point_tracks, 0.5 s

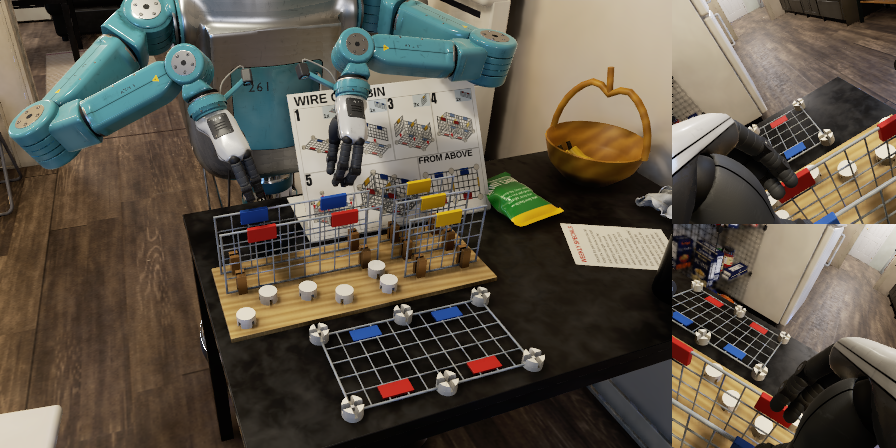R -144 -65 1007, 26 76 60, 33 51 -79, 30, tips 15 24 124, 21 69 125, 4 70 125. L -1 -91 1049, -27 86 44, -34 -51 79, 30, tips 15 -24 124, 21 -69 125, 4 -69 125. Camera 681, 0 -84 -54
0: (225.7, 125.8, 0.935)
1: (248.2, 179.0, 1.027)
2: (254.6, 192.3, 0.987)
3: (0.015, 0.024, 0.124)
4: (0.021, 0.069, 0.125)
5: (0.004, 0.070, 0.125)
10: (353.1, 109.6, 0.995)
11: (329.8, 166.3, 1.068)
12: (339.1, 178.7, 1.029)
13: (0.015, -0.024, 0.124)
14: (0.021, -0.069, 0.125)
15: (0.004, -0.069, 0.125)

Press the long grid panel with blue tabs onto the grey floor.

0: (220.7, 146.0, 0.943)
1: (248.6, 191.4, 1.041)
2: (255.6, 206.3, 1.003)
10: (346.1, 124.4, 1.000)
11: (328.8, 178.2, 1.082)
12: (337.6, 192.1, 1.043)
15: (0.004, -0.070, 0.126)
